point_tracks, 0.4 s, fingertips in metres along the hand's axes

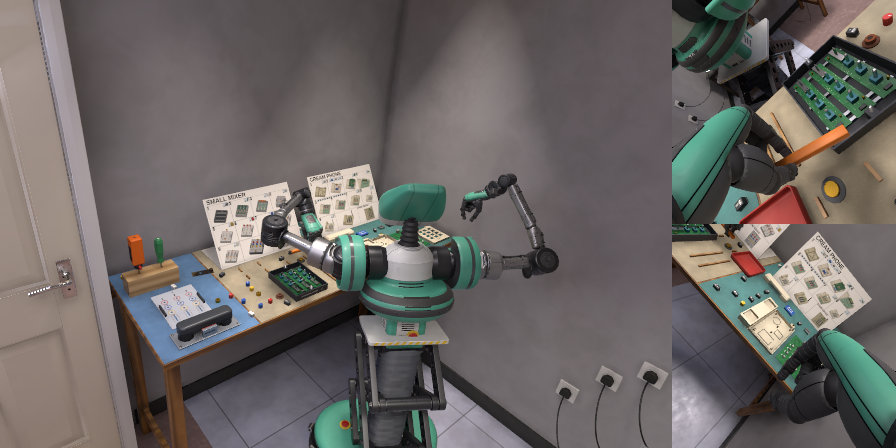R 545 -26 1857, -9 88 47, -83 -33 44, 5, tips 15 32 124, 15 62 126, 7 44 74, -10 40 66, -21 39 59. L -119 94 1943, -8 89 45, -54 -42 73, 1, tips 15 -36 125, 16 -59 126, 7 -45 63, -10 -42 56, -22 -41 51. Base. Camera 1065, 8 -89 -45
0: (474.2, 190.1, 1.801)
1: (470.2, 217.6, 1.852)
2: (464.3, 215.6, 1.863)
3 thumb: (0.015, 0.032, 0.124)
4 index: (0.015, 0.062, 0.126)
5 middle: (0.007, 0.044, 0.074)
6 ring: (-0.010, 0.040, 0.066)
7 little: (-0.021, 0.039, 0.059)
10: (309.0, 219.9, 1.888)
11: (306.3, 243.6, 1.950)
12: (308.7, 245.8, 1.935)
13 thumb: (0.015, -0.036, 0.125)
14 index: (0.016, -0.059, 0.126)
15 middle: (0.007, -0.045, 0.063)
16 ring: (-0.010, -0.042, 0.056)
17 little: (-0.022, -0.041, 0.051)
base: (0.000, 0.000, 0.000)

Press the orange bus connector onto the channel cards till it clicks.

0: (474.7, 190.2, 1.801)
1: (470.6, 217.7, 1.852)
2: (464.7, 215.7, 1.864)
4 index: (0.016, 0.061, 0.126)
6 ring: (-0.010, 0.041, 0.066)
10: (309.5, 219.8, 1.889)
11: (306.7, 243.5, 1.950)
12: (309.0, 245.6, 1.936)
13 thumb: (0.016, -0.046, 0.122)
14 index: (0.017, -0.048, 0.123)
16 ring: (-0.010, -0.041, 0.057)
17 little: (-0.021, -0.041, 0.051)
base: (-0.032, 0.016, 0.116)
